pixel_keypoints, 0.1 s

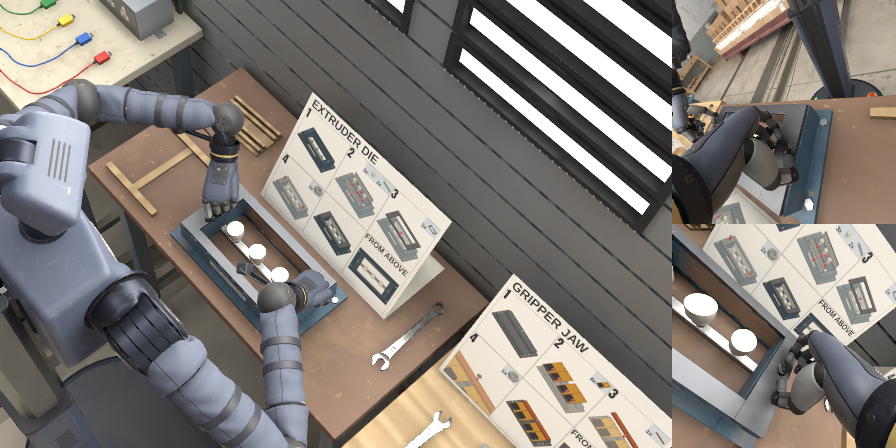R -67 163 1926, -6 49 87, 64 -65 41, 14, tips 17 26 107, 17 66 108, 6 44 66, -10 40 58, -22 40 53. L -269 -35 2024, -6 49 87, 12 -86 50, 16, tips 19 -25 107, 17 -67 108, 7 -44 66, -10 -42 57, -22 -40 54. Base. Camera 2677, 6 -49 -87

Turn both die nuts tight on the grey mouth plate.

R469575501462623500473602502t500500500i500500500m500500506r500500504l501499503 L376432500380467499379483501t499499499i500500499m499500506r500502504l501501504 B500500500
